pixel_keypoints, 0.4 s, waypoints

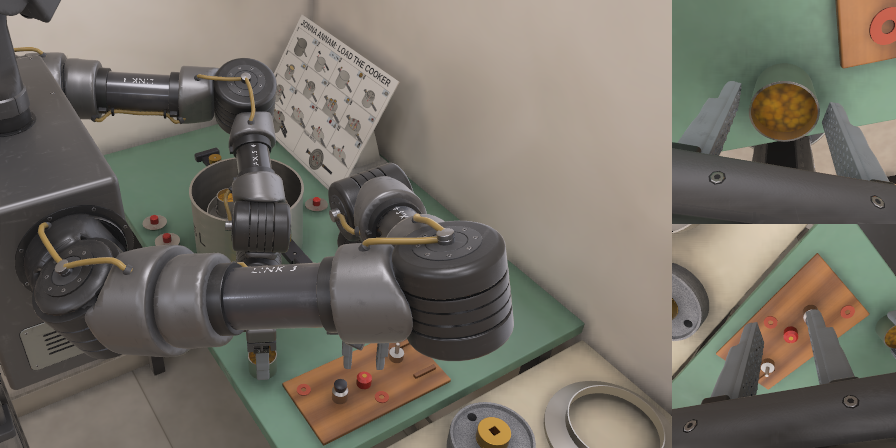R 40 195 1031, -3 78 62, -100 -3 -1, 35. L -127 229 1239, -4 79 62, 11 62 -78, 66. Base. Camera 988, 3 -78 -62

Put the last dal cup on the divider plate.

R532611500 L424621500427716507425675493 B500500500
